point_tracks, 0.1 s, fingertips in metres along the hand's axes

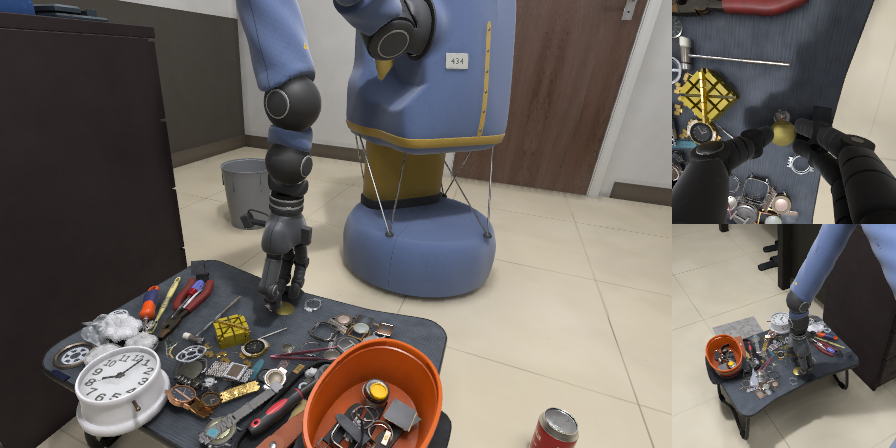R -106 135 737, -10 91 41, 33 -36 88, 25, tips 0 -25 177, 15 23 178, -15 23 178. Camera 717, 3 -91 -40
0: (283.6, 237.7, 0.688)
1: (275.3, 298.7, 0.718)
2: (285.7, 286.7, 0.757)
3 thumb: (0.000, -0.025, 0.177)
4 index: (0.015, 0.023, 0.178)
5 middle: (-0.015, 0.023, 0.178)

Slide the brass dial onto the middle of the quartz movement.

0: (284.1, 240.3, 0.690)
1: (275.8, 301.1, 0.719)
2: (286.2, 289.0, 0.759)
